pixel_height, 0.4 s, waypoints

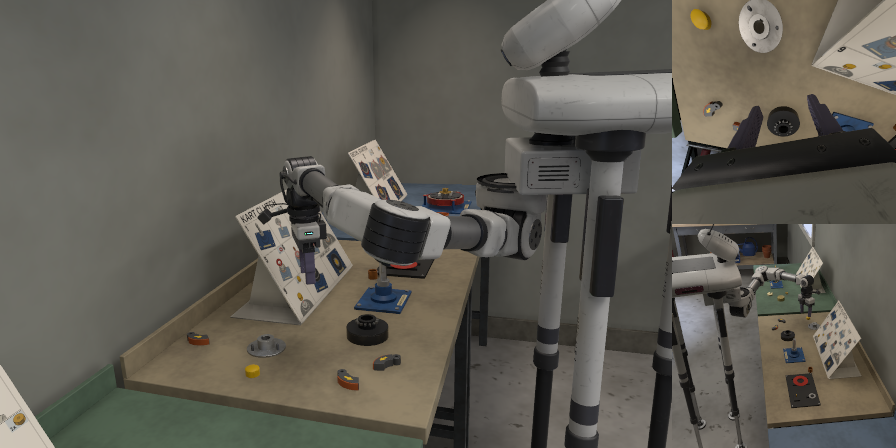R -81 427 1163, 0 100 0, -20 0 98, 63. Base. Camera 584, -1 26 96, 100 4 0

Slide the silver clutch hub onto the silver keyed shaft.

R263326050500467500495
